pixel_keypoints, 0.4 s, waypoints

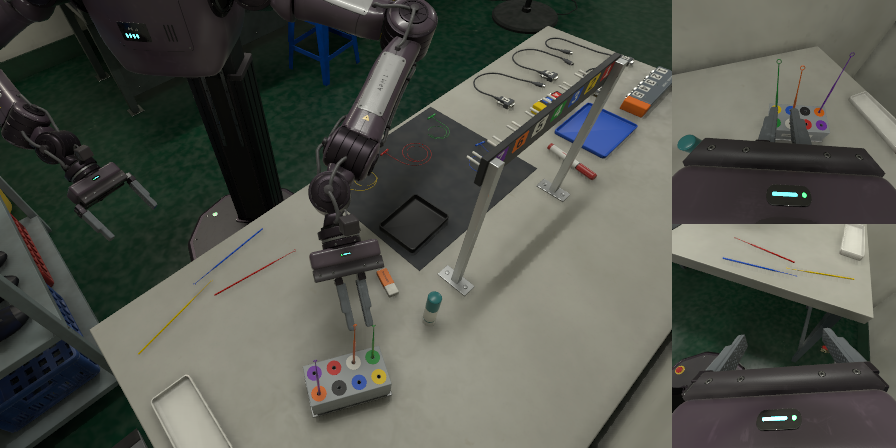R -455 -12 942, 66 73 17, -48 58 -66, 110. L 37 153 674, 22 97 -11, -97 21 -10, 17. Camera 772, -5 -61 -79

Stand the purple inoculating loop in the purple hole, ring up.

R255431500 L470553479476670477499661477
